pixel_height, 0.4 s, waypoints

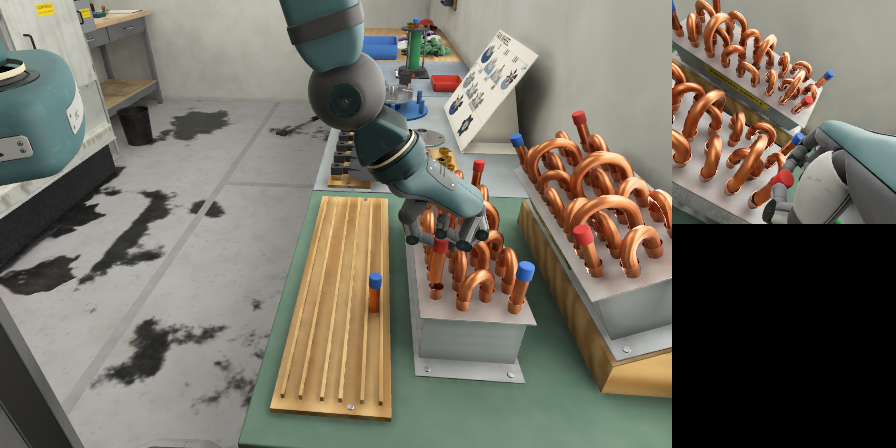R 129 319 443, 3 99 12, 97 0 -22, 6, tips 18 32 106, 18 61 108, 6 45 62. Base. Camera 468, 0 53 85, 100 1 0

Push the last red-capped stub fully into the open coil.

R441250147500500500494t500505498i501493496m500500500 B500500500
